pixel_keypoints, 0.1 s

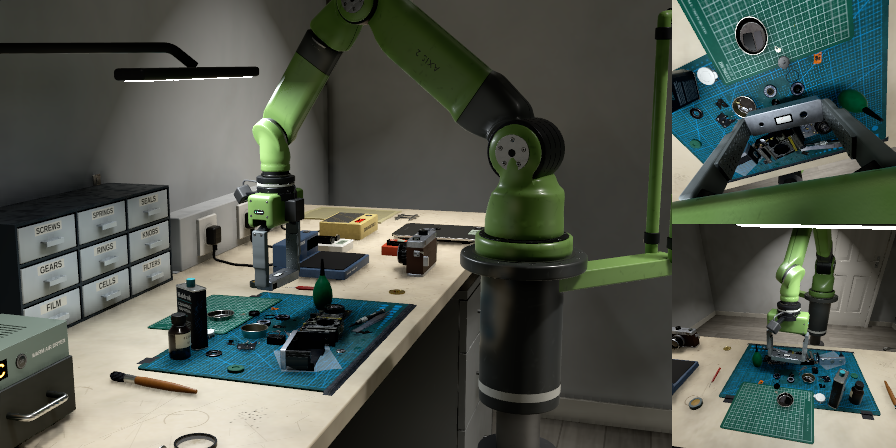R -97 83 1457, 1 98 19, 44 -17 88, 94. Camera 432, -1 -98 -18

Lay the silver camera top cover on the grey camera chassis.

R453478478443596477466574479
